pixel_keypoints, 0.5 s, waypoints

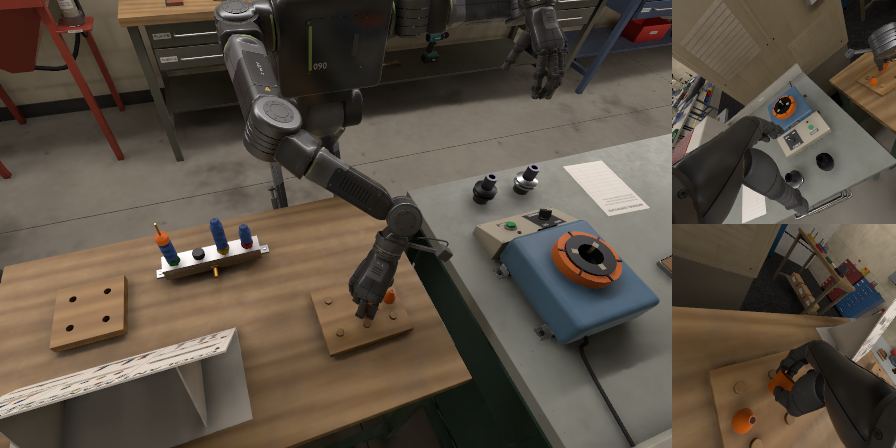R 79 180 809, -6 62 78, -50 65 -56, 14, tips 15 36 123, 23 65 125, 5 65 125, -10 41 62, -21 39 56. L 417 -326 824, -6 62 78, -33 -75 57, 96, tips 15 12 123, 21 -106 124, 4 -106 125, -13 -107 122, -28 -104 102. Base. Camera 1640, 6 -62 -78

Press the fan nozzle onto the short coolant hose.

R520522424516567429513579437t502520493i499488497m500488495r500501495l500501497 L710199500 B500500500
